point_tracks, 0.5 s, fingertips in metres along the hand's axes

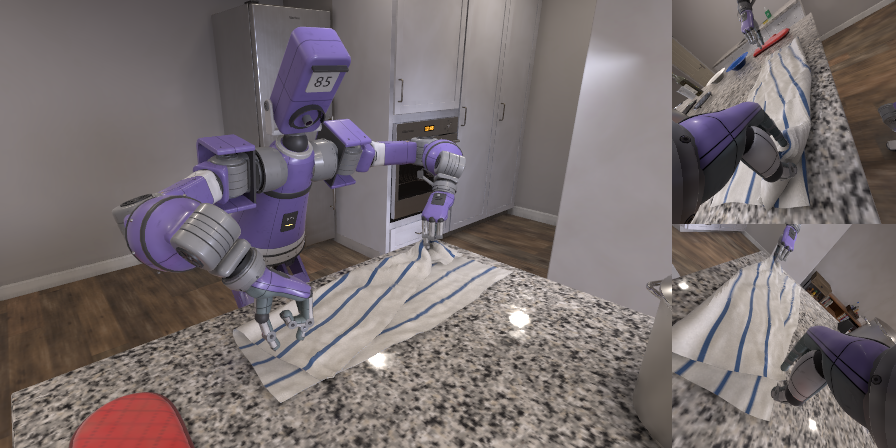R -77 182 650, 7 96 26, 85 -19 50, 16, tips 15 25 125, 16 69 126, 6 43 74, -10 40 66. L 257 50 1108, 2 94 34, 47 -31 83, 17, tips 15 -24 124, 15 -70 126, 6 -43 74, -10 -40 66. Camera 476, -2 -94 -34
0: (278.9, 266.0, 0.620)
1: (276.6, 339.6, 0.641)
2: (296.9, 332.1, 0.659)
3 thumb: (0.015, 0.025, 0.125)
4 index: (0.016, 0.069, 0.126)
5 middle: (0.006, 0.043, 0.074)
6 ring: (-0.010, 0.040, 0.066)
10: (431.6, 199.2, 1.067)
11: (430.7, 238.8, 1.123)
12: (427.0, 243.6, 1.092)
13 thumb: (0.015, -0.024, 0.124)
14 index: (0.015, -0.070, 0.126)
15 middle: (0.006, -0.043, 0.074)
16 ring: (-0.010, -0.040, 0.066)

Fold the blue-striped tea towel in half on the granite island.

0: (279.0, 266.0, 0.620)
1: (276.7, 339.6, 0.641)
2: (296.9, 332.1, 0.659)
4 index: (0.016, 0.069, 0.125)
6 ring: (-0.010, 0.040, 0.065)
10: (438.0, 187.6, 1.046)
11: (437.1, 228.6, 1.102)
12: (432.8, 233.0, 1.072)
14 index: (0.015, -0.069, 0.126)
15 middle: (0.007, -0.043, 0.074)
